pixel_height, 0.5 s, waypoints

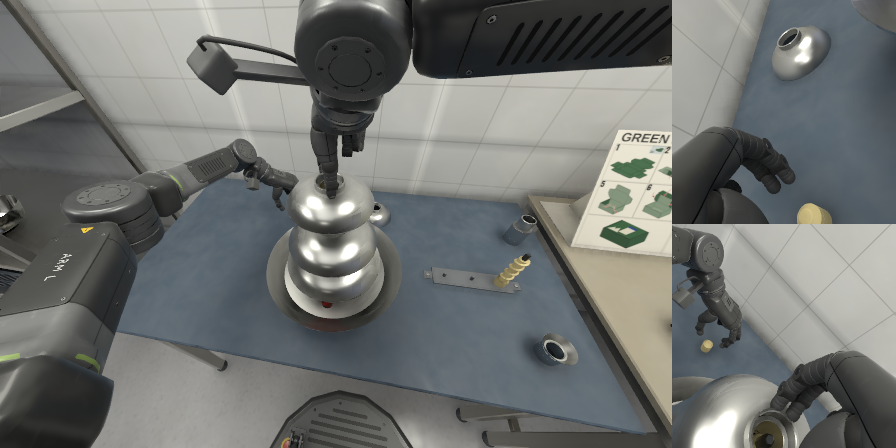R -14 207 292, -1 100 2, -10 -2 100, 43, tips 16 15 125, 24 73 126, 6 73 125, -10 42 56, -22 41 51. L -160 500 551, 0 100 0, -94 0 -34, 47, tips 15 -16 124, 24 -78 126, 6 -78 125, -10 -41 66, -22 -39 60. Base. Head 10 39. Camera 559, -2 73 68, 100 2 0

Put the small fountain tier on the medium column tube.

R329182340500500500486t502522496i499489498m500491497r500500500l501499500 L290204060500500500499t500500500i500500500m500500500r500500500l500500500 B500500500
